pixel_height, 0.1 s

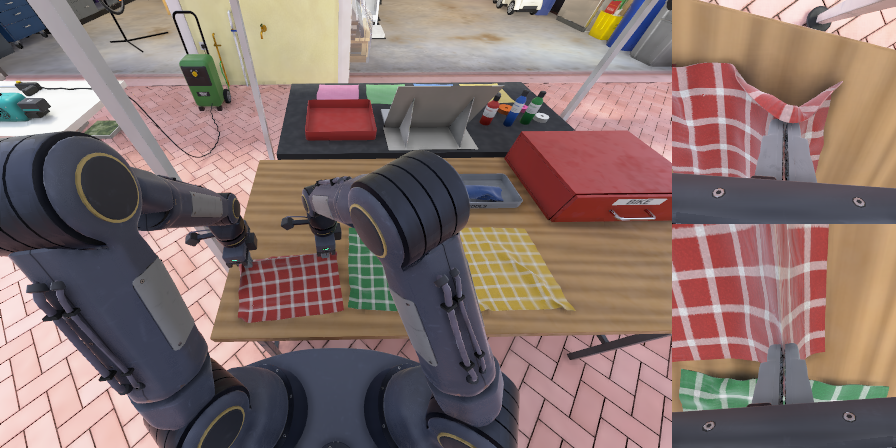R -32 613 380, 0 100 0, -15 0 99, 2. L -246 612 347, 0 100 0, -15 0 99, 2. Base. Head 0 52. Camera 693, 0 78 62, 100 0 0

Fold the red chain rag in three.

R324253095500500500498 L245263096500500500498 B500500500
